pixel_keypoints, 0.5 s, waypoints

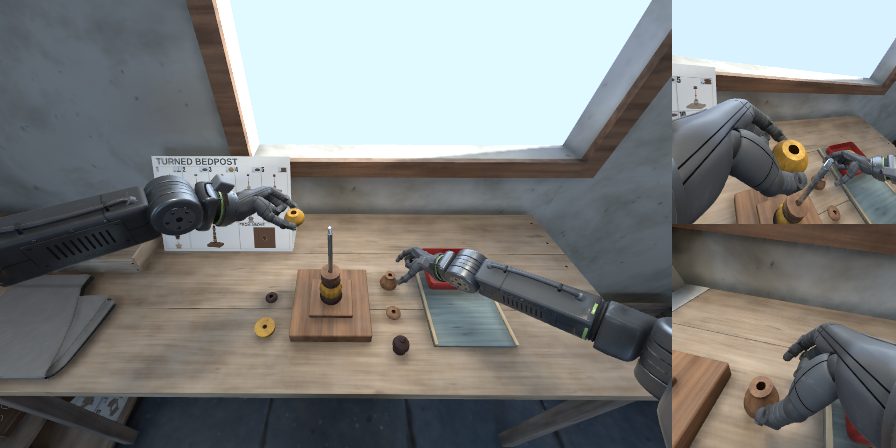R 173 124 715, -57 56 60, 12 -67 74, 42, tips 12 2 105, 12 76 106, 5 37 62, -8 34 55, -18 33 50. L -83 -14 513, 81 48 33, -7 65 -76, 23, tips 13 -14 104, 13 -60 105, 5 -38 53, -9 -35 47, -18 -35 43. Base. Head 0 42. Camera 1429, 0 -74 -67

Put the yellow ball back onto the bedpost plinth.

R597533500563578505562555496i500500500m500500500l500500500 L413430476469487489471474467t501491499i501509498m500500500r500500500l500500500 B500500500 E499500
